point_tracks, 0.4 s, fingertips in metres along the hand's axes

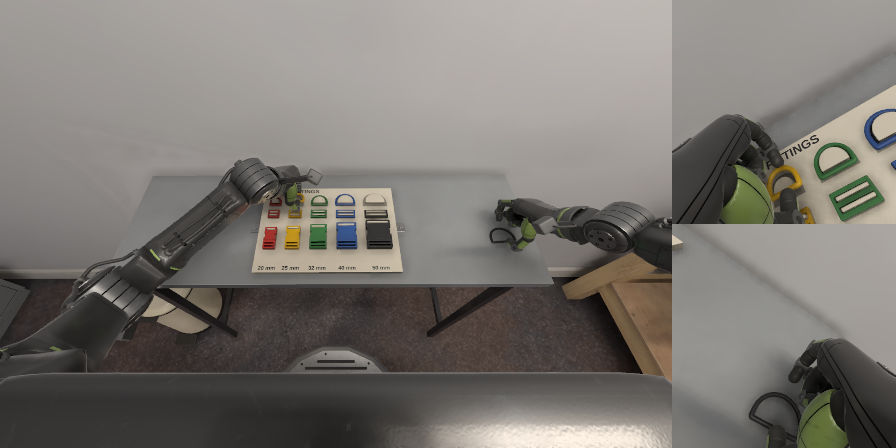R 395 19 643, -15 53 84, -8 -85 52, 29, tips 16 16 107, 16 78 108, 6 44 74, -10 40 66, -21 39 60. L -96 -64 690, 17 52 84, -1 85 -53, 13, tips 18 -27 106, 17 -66 108, 6 -45 64, -10 -42 58, -22 -42 52. Base. Head 0 57. Camera 570, 0 -54 -84
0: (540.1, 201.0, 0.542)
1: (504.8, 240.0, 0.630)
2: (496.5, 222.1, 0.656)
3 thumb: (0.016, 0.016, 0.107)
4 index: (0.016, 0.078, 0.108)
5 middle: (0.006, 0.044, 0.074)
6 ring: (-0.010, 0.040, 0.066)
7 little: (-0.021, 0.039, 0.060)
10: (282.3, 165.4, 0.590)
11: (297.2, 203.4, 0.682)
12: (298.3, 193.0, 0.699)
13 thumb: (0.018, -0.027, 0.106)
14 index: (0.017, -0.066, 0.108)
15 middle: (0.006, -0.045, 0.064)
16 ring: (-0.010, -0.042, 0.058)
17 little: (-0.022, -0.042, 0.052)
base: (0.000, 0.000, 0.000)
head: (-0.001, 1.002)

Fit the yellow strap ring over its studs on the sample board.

0: (540.0, 201.0, 0.542)
1: (504.8, 240.0, 0.630)
2: (496.5, 222.1, 0.656)
5 middle: (0.006, 0.044, 0.073)
6 ring: (-0.010, 0.041, 0.066)
10: (280.3, 165.5, 0.593)
11: (296.3, 201.9, 0.686)
12: (297.1, 195.7, 0.697)
13 thumb: (0.017, -0.029, 0.105)
14 index: (0.018, -0.062, 0.106)
15 middle: (0.006, -0.045, 0.065)
16 ring: (-0.010, -0.041, 0.058)
17 little: (-0.021, -0.042, 0.052)
